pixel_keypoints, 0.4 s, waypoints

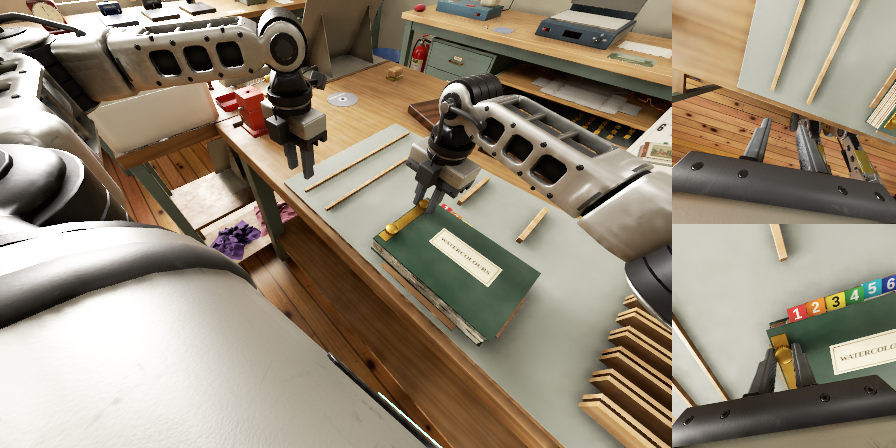R 184 -43 498, 0 61 79, 59 64 -49, 22. L -71 -114 483, 0 62 79, 74 53 -41, 35. Base. Head 38 52. Camera 432, 0 -62 -79

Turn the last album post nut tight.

R608395500583463489591472510 B500500500
